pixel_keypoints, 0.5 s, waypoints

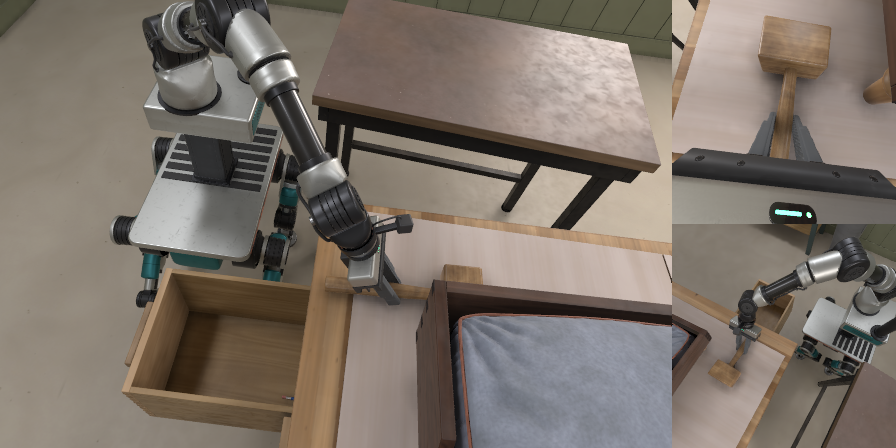R 113 132 893, 41 57 71, -13 81 -57, 30. Camera 1171, 7 -57 -82

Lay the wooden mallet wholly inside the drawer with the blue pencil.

R539527442561571438561586457
